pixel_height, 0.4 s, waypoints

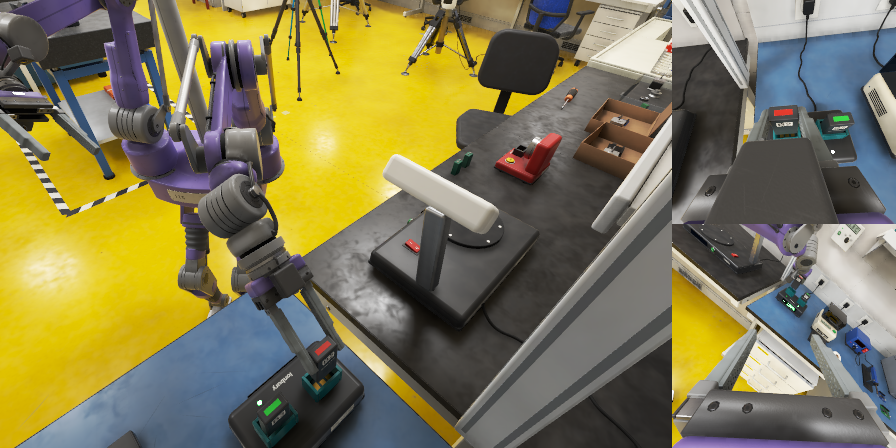R -458 358 538, 77 42 -48, -30 -42 -85, 80. L 0 475 230, 54 63 -56, -72 0 -69, 39. Camera 633, 3 70 72, 100 -4 0

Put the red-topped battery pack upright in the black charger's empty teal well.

R068149275 L322359136500500500490
